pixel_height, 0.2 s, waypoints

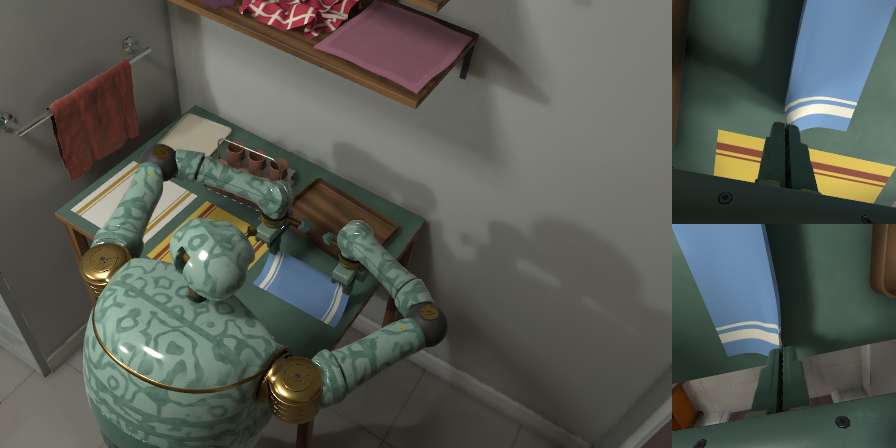R 141 1382 994, 0 100 1, 53 -1 85, 2. L -59 1383 1117, 0 100 1, -52 1 -85, 2. Base. Camera 1455, 6 75 66, 100 -8 0

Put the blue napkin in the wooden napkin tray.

R345282120499500500498 L270241119500500500498 B500500500
